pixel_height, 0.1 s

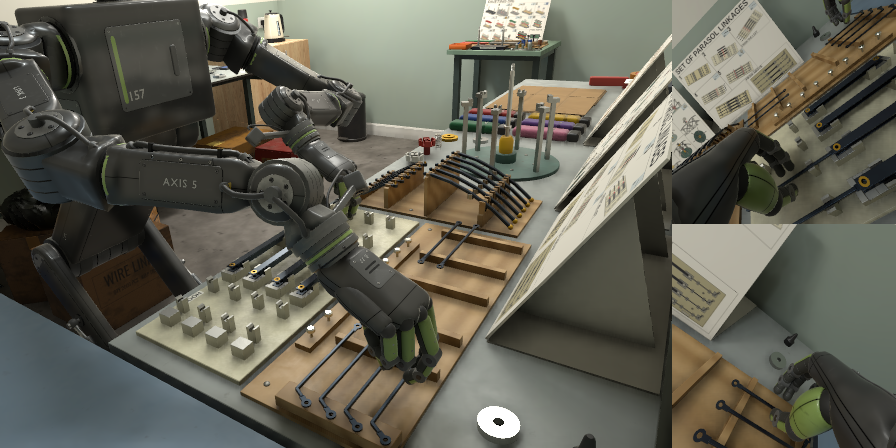R 48 374 433, 7 100 -4, 83 -8 -55, 17, tips 15 31 125, 24 63 126, 6 62 126, -10 40 66, -22 39 60. L -23 390 866, 6 100 -5, -83 8 55, 15, tips 15 -32 125, 24 -62 126, 6 -62 125, -10 -40 62, -22 -39 56. Base. Camera 420, -2 43 90, 100 6 0

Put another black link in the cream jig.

R399361046500500500501t500500500m500500500r500500499l500500500 L337207045500500500499t500500500i500500500m501499500r500499501l500500501 B500500500
